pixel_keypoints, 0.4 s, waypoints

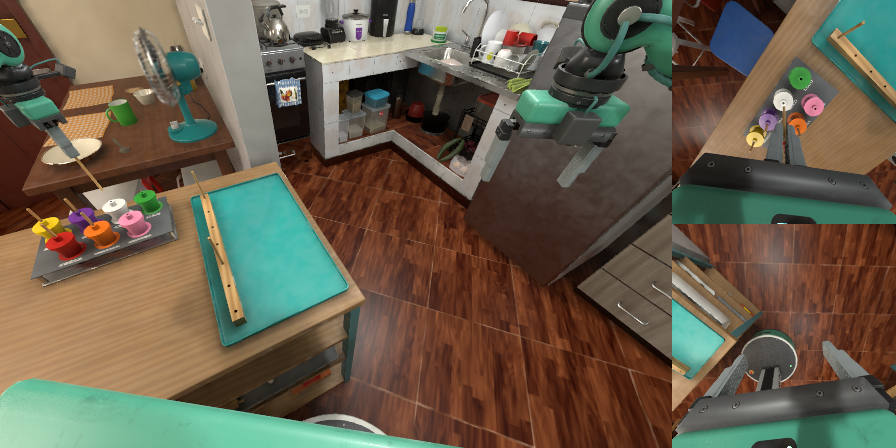R 306 -79 426, 0 69 72, 99 9 -9, 110. L -613 -168 610, 0 69 72, 82 41 -40, 5. Base. Camera 579, 0 -69 -72

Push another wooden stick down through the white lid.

R736310500646421500731430500 L209343563250416557246413552
